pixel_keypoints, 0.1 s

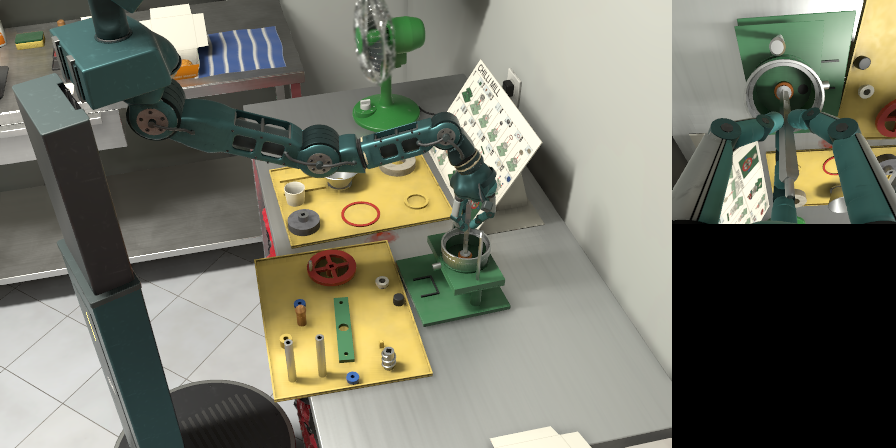R 296 -4 1790, 2 75 66, -94 -21 27, 8, tips 0 -10 151, 12 7 152, -11 6 153. Base. Camera 1356, -4 -76 -64

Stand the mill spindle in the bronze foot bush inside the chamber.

R636434501638499500623494501t500498500i500500499m499501499 B500500500
